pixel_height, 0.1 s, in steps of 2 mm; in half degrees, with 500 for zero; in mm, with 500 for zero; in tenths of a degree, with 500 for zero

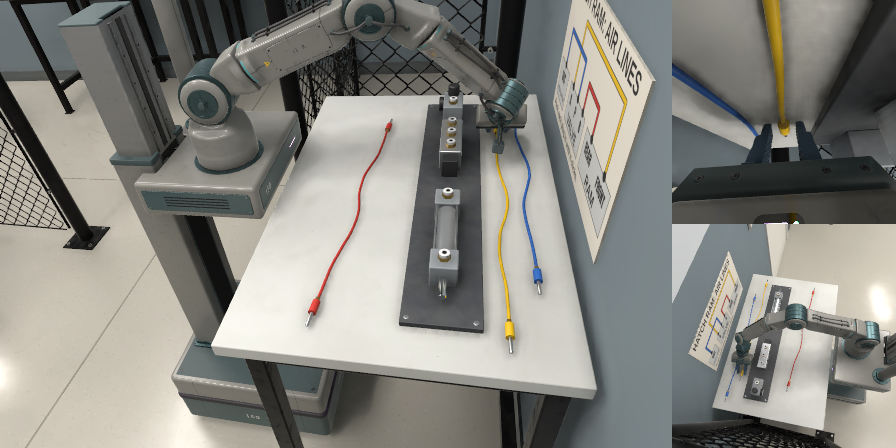R 341 675 1123, 15 71 68, -98 1 20, 31. Base. Camera 1542, -7 64 76, 99 11 0

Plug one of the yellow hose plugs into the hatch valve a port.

R496127433500500500500 B500500500
